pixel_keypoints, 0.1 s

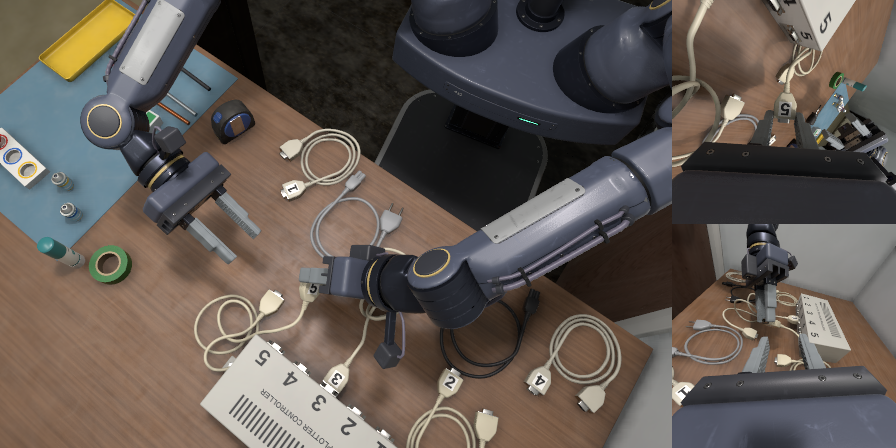R -133 25 657, 70 70 13, -52 63 -58, 43. L -26 77 686, -65 4 76, -75 -20 -64, 30. Camera 771, 0 -34 -94

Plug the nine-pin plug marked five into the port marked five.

R349435524426503505399539490 L552605497472574475491573476
